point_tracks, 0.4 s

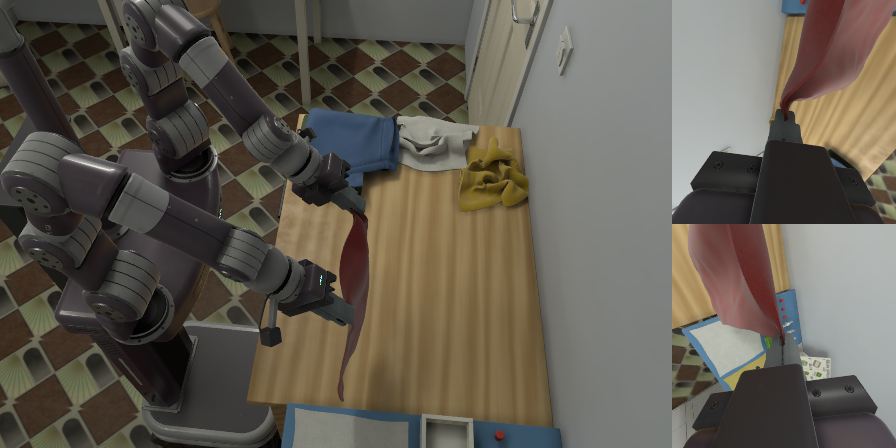R 13 149 955, 67 47 58, 74 -31 -60, 5. L 38 -33 1075, 67 48 57, -73 31 60, 3. Base. Camera 2140, -1 -57 -83
0: (291.1, 283.8, 0.885)
1: (337.2, 315.3, 0.962)
2: (348.8, 312.0, 0.947)
10: (310.7, 170.7, 1.007)
11: (351.2, 207.0, 1.082)
12: (360.4, 202.9, 1.068)
base: (0.000, 0.000, 0.000)

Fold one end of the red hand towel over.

0: (317.6, 274.2, 0.900)
1: (360.6, 306.1, 0.978)
2: (373.2, 302.5, 0.962)
10: (333.7, 161.7, 1.021)
11: (372.4, 198.1, 1.096)
12: (381.4, 194.1, 1.083)
